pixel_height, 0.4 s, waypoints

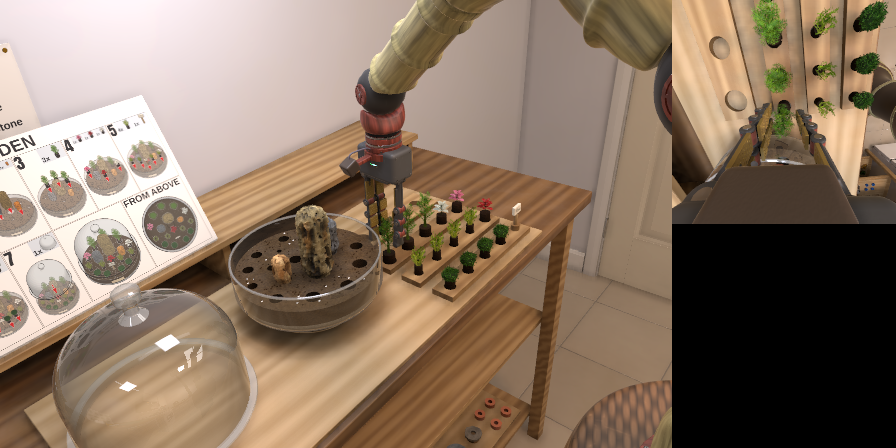R 48 557 898, 0 100 0, 65 0 -76, 38. Camera 644, -5 51 86, 100 9 0

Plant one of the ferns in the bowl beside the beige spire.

R387226099500500500492
